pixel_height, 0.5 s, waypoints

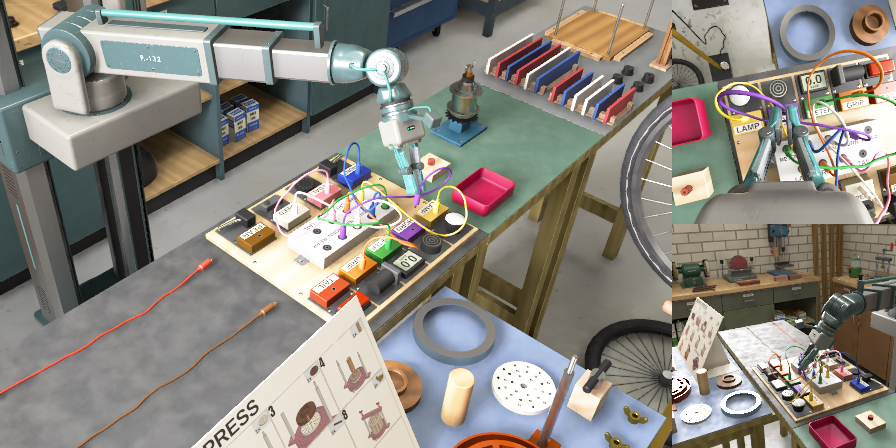R 189 828 1135, 28 84 -46, -79 -7 -61, 5. Camera 960, 3 63 77, 100 -5 0

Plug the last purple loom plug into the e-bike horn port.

R409203087501509489495
